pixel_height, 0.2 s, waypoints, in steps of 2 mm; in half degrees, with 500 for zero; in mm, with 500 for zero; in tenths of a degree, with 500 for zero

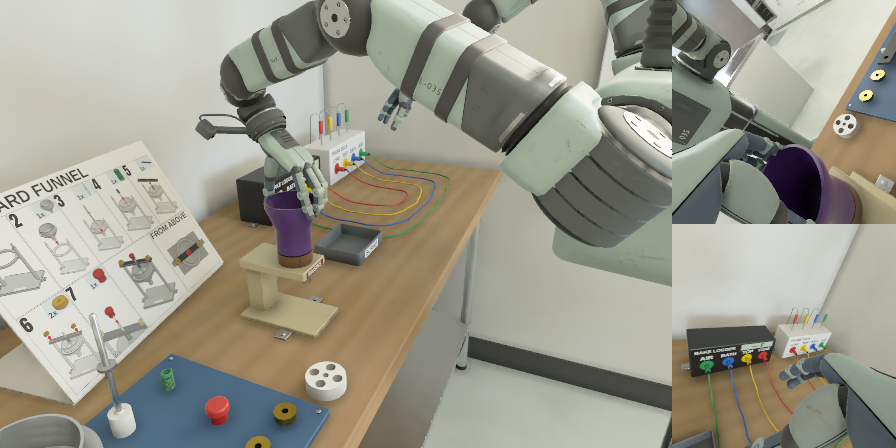R 108 216 1027, -50 86 -8, -17 0 99, 72, tips 13 -3 105, 20 81 106, 5 82 105, -9 34 56. L -79 274 695, 0 100 0, -78 0 63, 81, tips 13 11 103, 19 -86 105, 3 -81 106, -11 -79 102. Base. Camera 1289, -1 40 91, 100 3 0

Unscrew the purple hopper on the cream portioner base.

R388120536500500500499t500500500i500500500m500500500r500500500 L291206506500441500486t501472504i498517502m500504501r501502500 B500500500
